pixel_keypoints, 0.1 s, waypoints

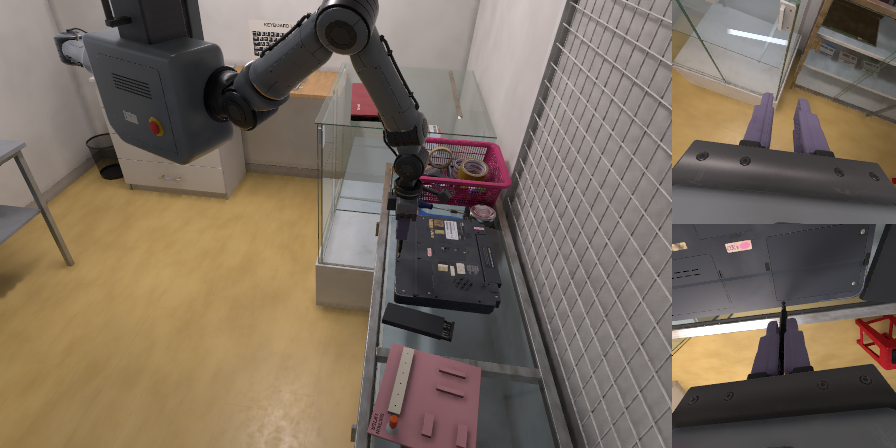R 170 23 1095, -2 80 60, -9 60 -80, 9. L -395 -495 1623, 73 52 44, 4 60 -80, 26. Base. Camera 1758, 2 -80 -60

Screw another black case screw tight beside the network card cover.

R570454499563509496566516503 L370276500396311500398304500 B500500500
